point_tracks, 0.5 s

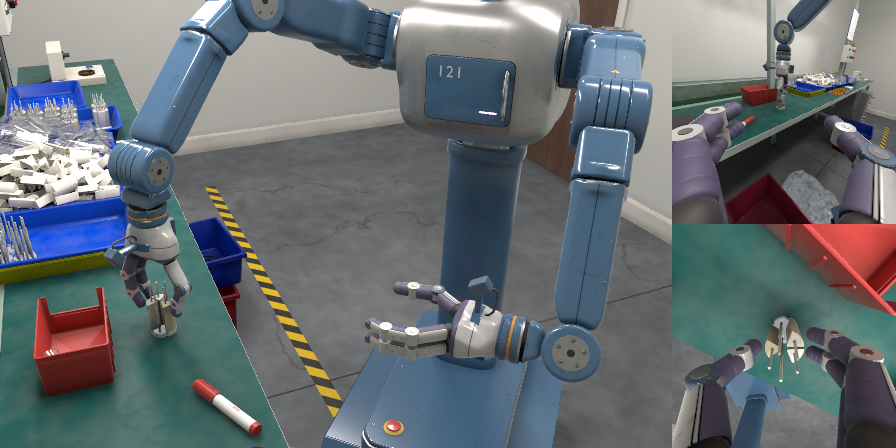R -284 125 1069, -1 89 46, -86 -24 46, 49, tips 0 -34 146, 12 33 147, -12 32 147. L 76 117 903, -92 -18 35, 39 -44 81, 91, tips 0 55 146, 12 -53 147, -12 -54 147. Camera 668, 0 -88 -47
0: (150.1, 234.9, 1.014)
1: (175.2, 306.7, 1.053)
2: (143.7, 294.1, 1.085)
3: (0.000, -0.034, 0.146)
4: (0.012, 0.033, 0.147)
5: (-0.012, 0.032, 0.147)
10: (478.0, 329.9, 0.861)
11: (403.0, 288.0, 0.948)
12: (376.6, 332.3, 0.858)
13: (0.000, 0.055, 0.146)
14: (0.012, -0.053, 0.147)
15: (-0.012, -0.054, 0.147)

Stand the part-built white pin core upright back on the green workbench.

0: (144.0, 197.6, 0.984)
1: (172.8, 274.0, 1.021)
2: (135.3, 260.0, 1.057)
3: (0.000, -0.041, 0.146)
4: (0.012, 0.040, 0.147)
5: (-0.012, 0.040, 0.147)
10: (478.1, 329.9, 0.861)
11: (403.0, 288.0, 0.948)
12: (376.6, 332.4, 0.857)
15: (-0.012, -0.053, 0.147)
